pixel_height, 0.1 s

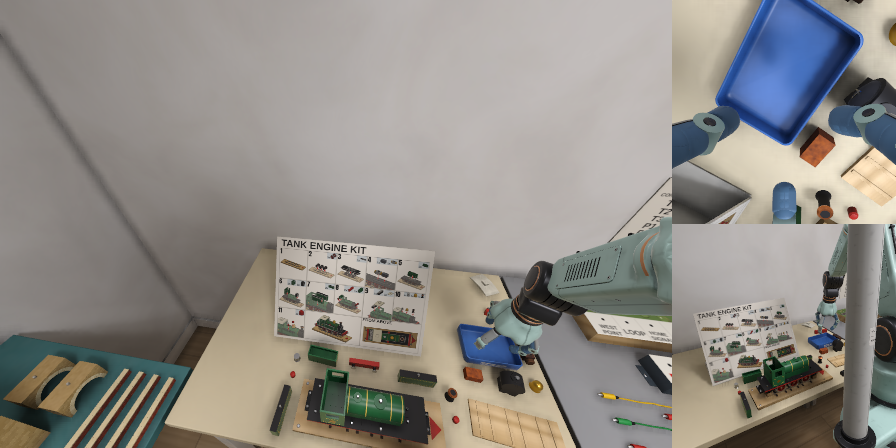R 394 600 297, 5 99 14, -14 15 -98, 67, tips 0 -42 146, 36 21 146, -35 21 146. Base. Camera 716, 0 63 78, 100 0 0

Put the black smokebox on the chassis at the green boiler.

R504334106503515500501t500500500i500500500m500500500
